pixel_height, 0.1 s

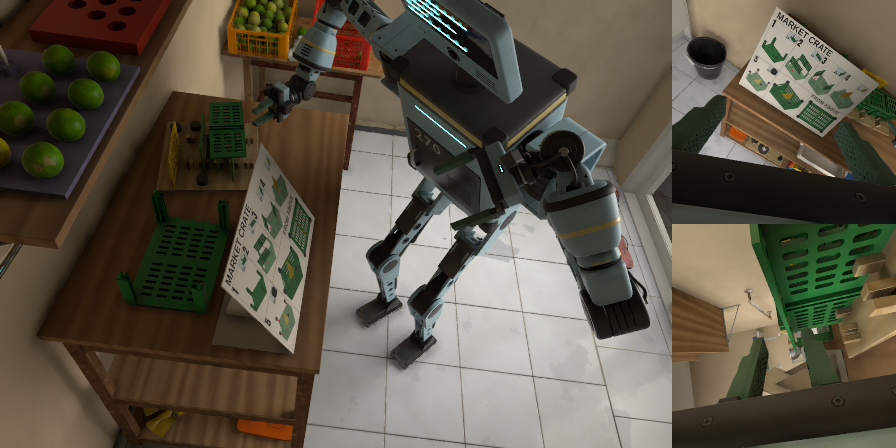R -139 1030 1246, -62 1 -79, 0 100 1, 34. L 282 701 660, -79 61 -4, -21 -20 96, 110. Base. Camera 1145, 8 77 63, 100 -10 0

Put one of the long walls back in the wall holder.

R249119114499501501488 L448196444 B500500500
